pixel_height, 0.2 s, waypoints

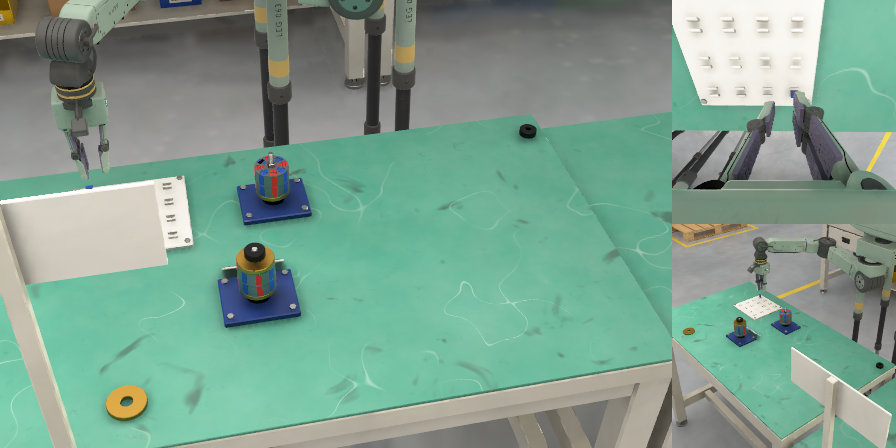R -427 1010 1296, 1 100 0, -98 1 -20, 23. Base. Camera 1088, 0 67 75, 100 0 0

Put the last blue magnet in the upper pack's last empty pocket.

R086173055500500501500 B500500500
